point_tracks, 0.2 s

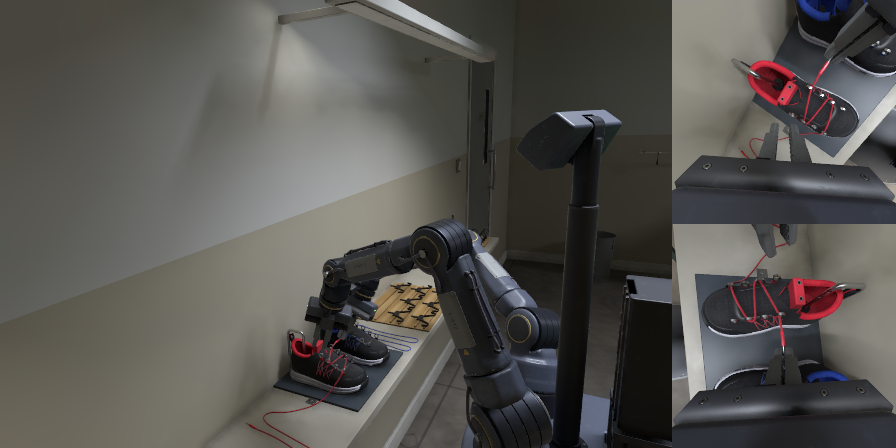R 20 319 1317, -41 91 6, -83 -40 40, 2. L -42 309 1194, -24 87 43, 97 25 3, 15. Base. Camera 719, -4 -97 -23
0: (359.1, 296.2, 1.310)
1: (345.1, 335.6, 1.313)
2: (338.7, 331.8, 1.322)
10: (329.8, 304.8, 1.143)
11: (325.5, 342.9, 1.195)
12: (312.6, 339.7, 1.193)
base: (0.000, 0.000, 0.000)

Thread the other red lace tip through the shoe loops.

0: (359.6, 291.8, 1.299)
1: (347.5, 330.4, 1.317)
2: (341.8, 326.9, 1.326)
10: (321.1, 310.3, 1.118)
11: (317.2, 347.8, 1.174)
12: (303.9, 346.0, 1.167)
